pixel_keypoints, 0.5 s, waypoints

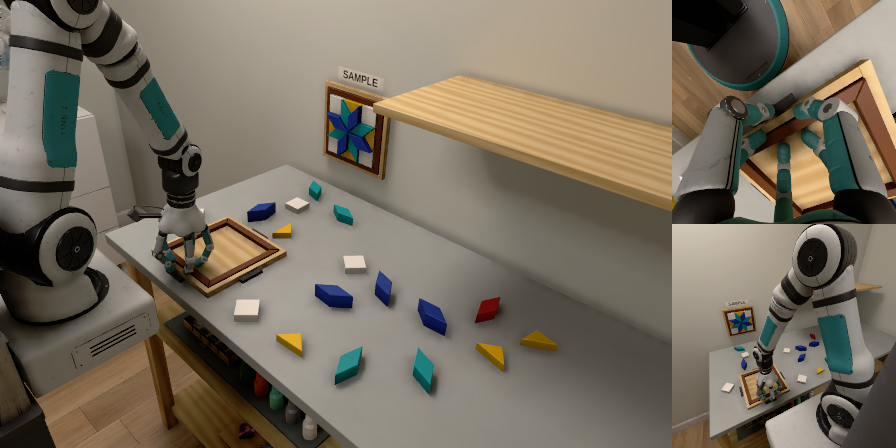R -350 86 1151, -11 88 45, 67 -27 69, 47, tips 0 -32 146, 30 -10 146, 18 25 146, -18 25 146, -30 -10 146. Base. Camera 722, 4 -85 -52

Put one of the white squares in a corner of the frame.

R343487496331565494359549498t500499500i502500500m502502500r499501500l498500500
